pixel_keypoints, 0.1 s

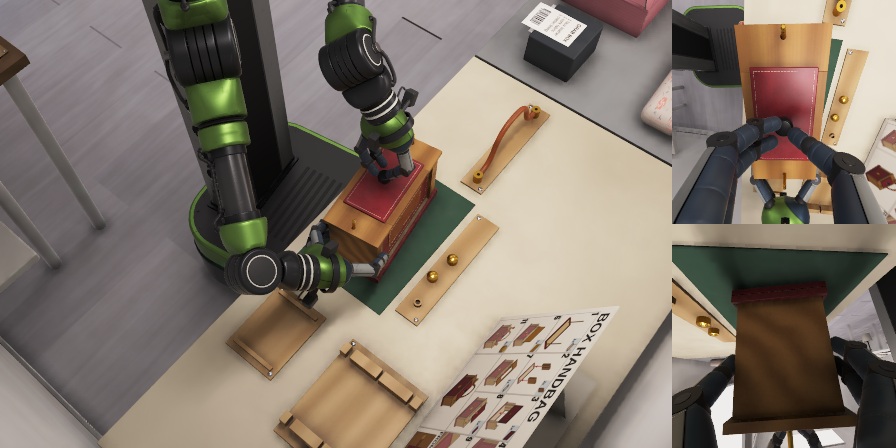R 33 35 1329, 45 -31 84, -85 -44 29, 95, tips 0 -56 146, 12 56 147, -12 56 147. L 83 -94 1283, 2 49 87, 79 52 -32, 8, tips 0 13 146, 12 -12 147, -12 -13 146. Base. Camera 2039, -4 -50 -86

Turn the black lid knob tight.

R486565500541547502494510498t500511500i500492501m500493500 L550350500555415502542416496t500496498i500503499m500502499 B500500500
